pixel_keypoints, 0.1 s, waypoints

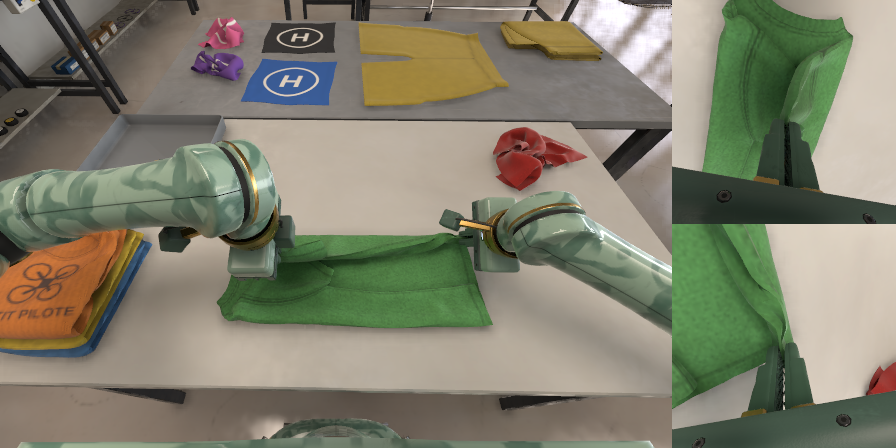R 246 26 546, 0 9 100, 1 -100 9, 4. L -97 47 449, 1 38 92, -1 -92 38, 3. Base. Head 0 54. Camera 515, 0 -59 -81

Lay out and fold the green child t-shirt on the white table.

R665528502629533503628519501 L418531512438552512437578509 B500500500 E500497
